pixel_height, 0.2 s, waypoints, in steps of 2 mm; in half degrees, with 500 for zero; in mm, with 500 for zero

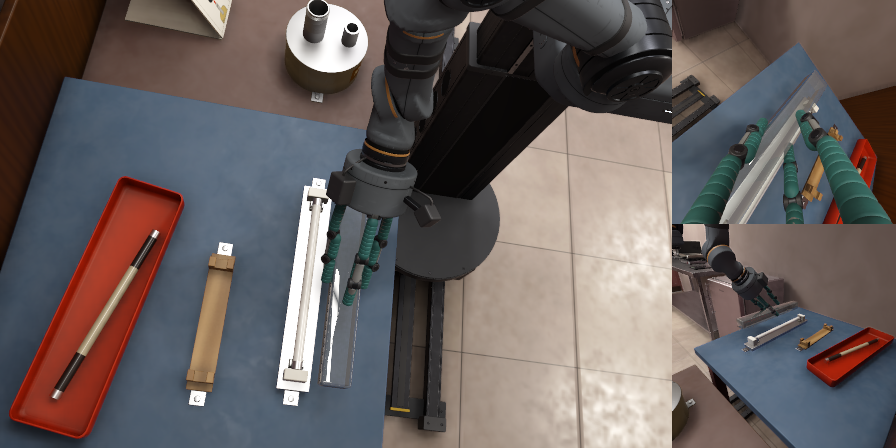R 148 811 202, -12 73 -67, -4 -68 -73, 52. Camera 1754, 15 93 34, 99 -16 0

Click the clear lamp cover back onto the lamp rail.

R322280472502500508496
